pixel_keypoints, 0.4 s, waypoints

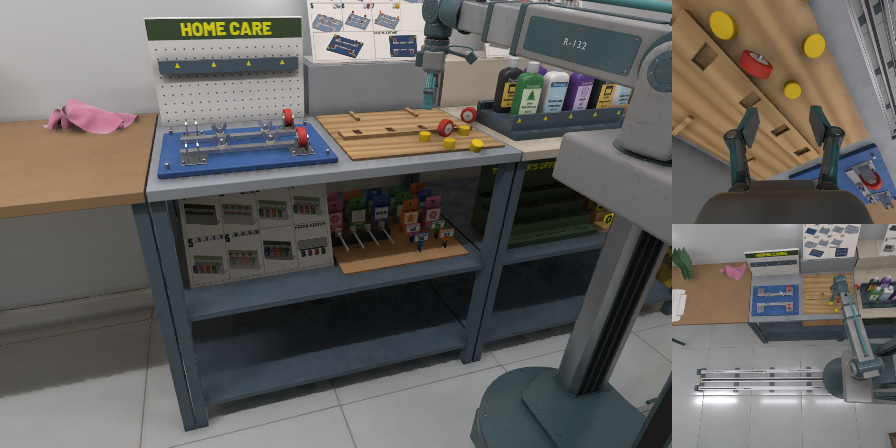R 253 -330 1198, -2 87 49, -32 46 -83, 65. Base. Camera 1202, 1 -87 -49

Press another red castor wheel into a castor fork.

R615261530613323526607334530 B500500501
